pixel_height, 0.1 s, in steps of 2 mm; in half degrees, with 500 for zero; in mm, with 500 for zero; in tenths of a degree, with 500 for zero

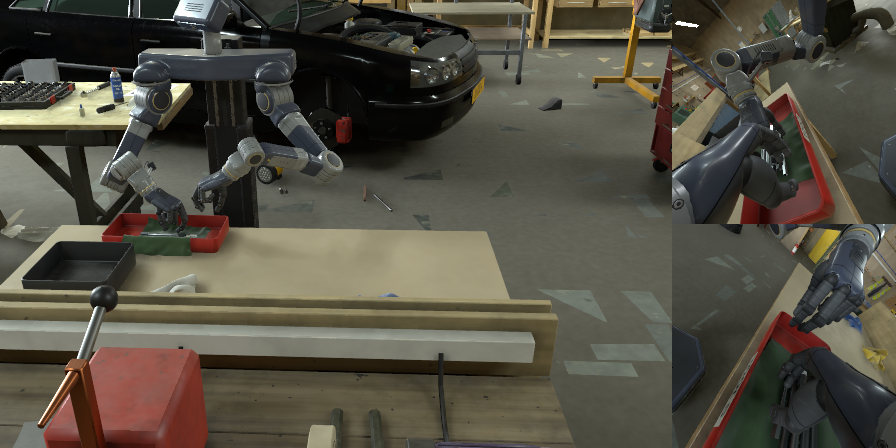R -524 891 1880, 0 100 0, 99 0 -17, 33, tips 15 22 124, 24 73 125, 6 67 124, -10 40 65, -21 39 59. L -406 834 1905, -15 99 0, 99 15 2, 32, tips 15 -23 124, 24 -70 125, 6 -70 125, -10 -40 66, -21 -39 59. Base. Camera 1744, 0 43 90, 100 1 0

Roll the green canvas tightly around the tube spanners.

R169223432500497500467t502524493i499488497m499490496r500500497l501500498 L207208452500502496501t500500500i500500500m500500500r500500500l500500499
